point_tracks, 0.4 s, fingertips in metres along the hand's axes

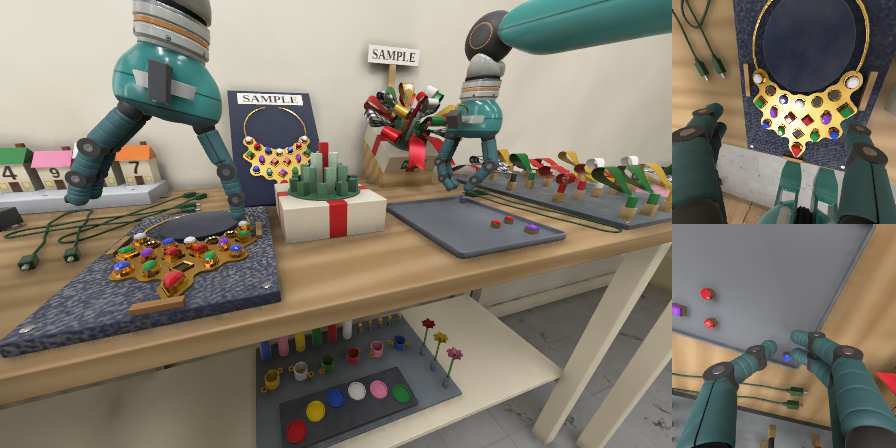R 249 -81 475, 0 92 38, -66 -29 69, 15, tips 0 -17 146, 12 15 147, -12 15 147. L -191 -28 273, -24 92 31, 92 12 36, 126, tips 0 75 146, 12 -74 147, -12 -74 147. Base. Head -16 23. Camera 1011, 0 -92 -38
0: (473.2, 116.4, 0.429)
1: (468.7, 183.8, 0.463)
2: (451.0, 180.8, 0.487)
3 thumb: (0.000, -0.017, 0.146)
4 index: (0.012, 0.015, 0.147)
5 middle: (-0.012, 0.015, 0.147)
10: (171.5, 83.4, 0.237)
11: (236.5, 207.7, 0.300)
12: (85.0, 187.2, 0.247)
13 thumb: (0.000, 0.075, 0.146)
14 index: (0.012, -0.074, 0.147)
15 middle: (-0.012, -0.074, 0.147)
base: (0.000, 0.000, 0.000)
head: (-0.281, 0.393)

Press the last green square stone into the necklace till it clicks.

0: (480.3, 126.5, 0.456)
1: (475.9, 189.4, 0.491)
2: (458.4, 186.4, 0.514)
5 middle: (-0.012, 0.016, 0.146)
10: (171.6, 83.5, 0.237)
11: (236.5, 207.7, 0.300)
12: (85.0, 187.2, 0.247)
13 thumb: (0.000, 0.075, 0.145)
